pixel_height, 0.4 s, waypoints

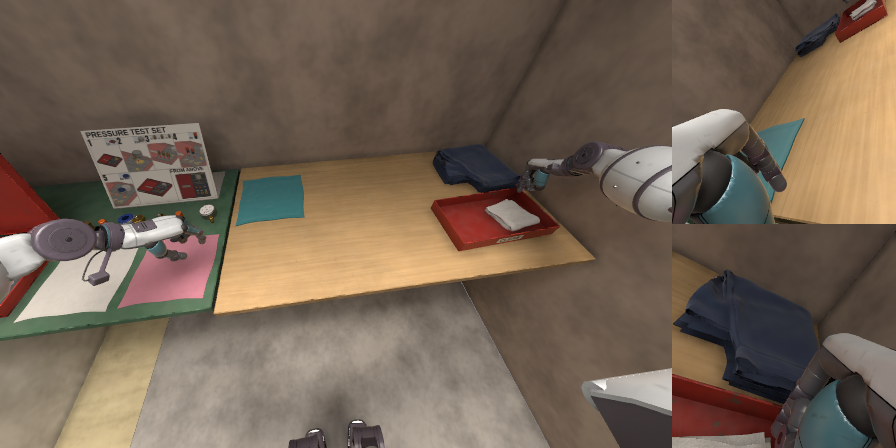R 719 595 672, -2 100 2, 8 -2 100, 0, tips 30 54 100, 26 60 154, 8 54 93. L -423 558 376, 8 97 22, -68 21 -70, 25, tips 21 -27 153, 22 -90 155, 9 -54 93. Base. Camera 700, 0 77 64, 100 0 0

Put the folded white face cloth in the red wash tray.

R517189098503553510500t500500499i500499500m500500500 L190246141500500500501t500500500i500500500m500500500 B500500500
